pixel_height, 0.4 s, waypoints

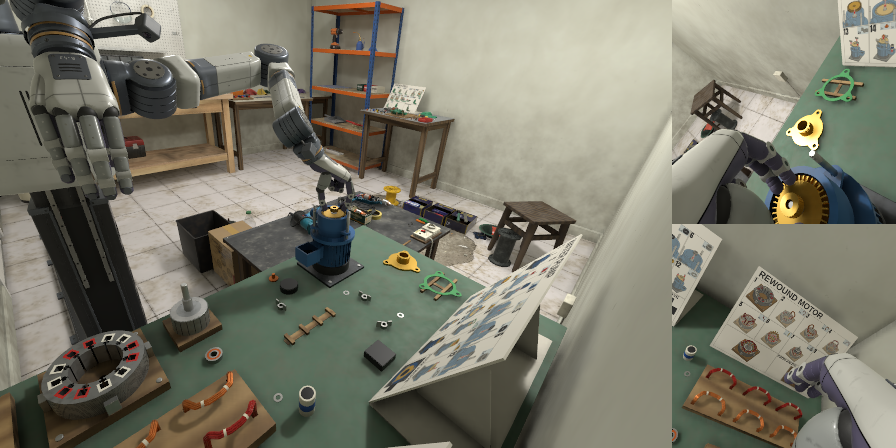R -281 150 389, 1 100 0, 59 0 -81, 96, tips 15 -12 123, 21 106 124, 4 106 125, -13 107 122, -28 104 102. L 17 342 729, 0 100 -1, -97 0 -25, 34, tips 15 -22 124, 24 -71 125, 6 -71 126, -10 -41 62, -22 -40 56. Base. Camera 537, 3 48 88, 100 -6 0

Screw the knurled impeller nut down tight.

R114170387r500500500 L333205194501499501500t500501500i500500500m500500500r500500503l500500503 B500500500
